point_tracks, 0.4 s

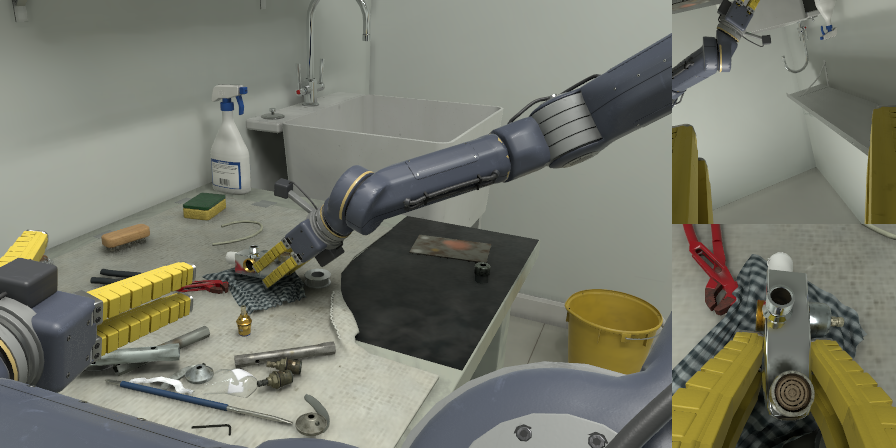R -109 78 1070, -62 48 62, 54 -30 78, 28. L -201 40 559, 17 -29 94, -97 -20 11, 110. Camera 493, 1 -93 -36
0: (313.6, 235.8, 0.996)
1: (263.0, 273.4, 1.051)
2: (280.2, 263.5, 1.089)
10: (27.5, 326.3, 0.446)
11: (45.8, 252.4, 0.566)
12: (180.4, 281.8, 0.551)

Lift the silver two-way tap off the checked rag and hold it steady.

0: (313.6, 231.7, 0.993)
1: (264.5, 268.2, 1.052)
2: (278.4, 260.3, 1.082)
10: (27.6, 326.1, 0.446)
11: (45.8, 252.2, 0.566)
12: (180.5, 281.6, 0.551)
